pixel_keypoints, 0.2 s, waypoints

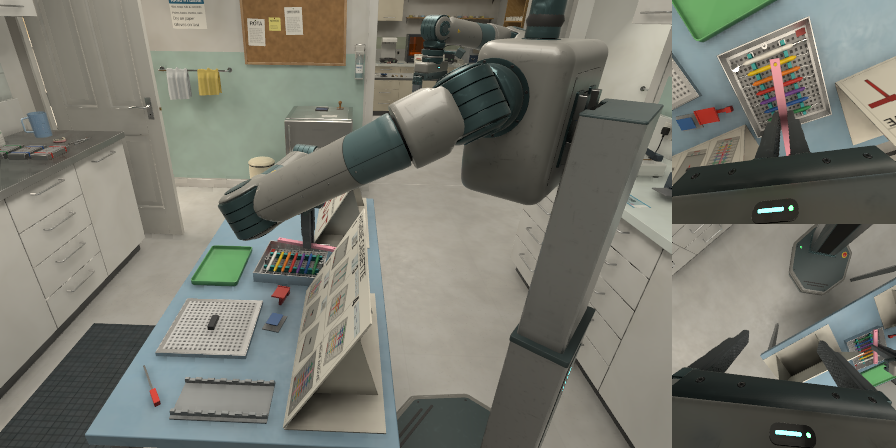R 294 -351 1285, -1 89 46, -67 33 -66, 128. L -82 54 1169, -1 89 46, 31 -43 85, 14. Base. Camera 682, 1 -89 -46

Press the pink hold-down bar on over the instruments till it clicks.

R593281500 L461473509462525505461530514 B500500500
